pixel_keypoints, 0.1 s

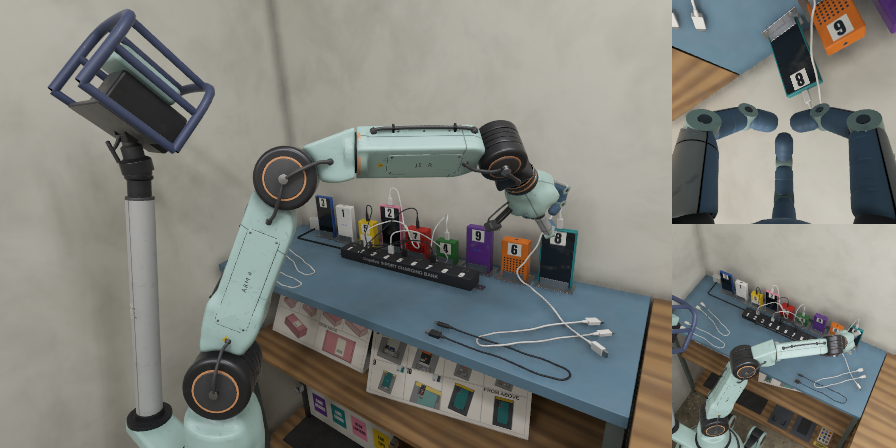R 430 -11 791, 66 43 62, 2 -83 56, 14, tips 0 -15 133, 13 8 132, -13 8 133. Base. Camera 527, -11 -93 -34

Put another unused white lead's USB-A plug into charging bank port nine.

R688460499715515489707500491i500500500m500500500 B500500500
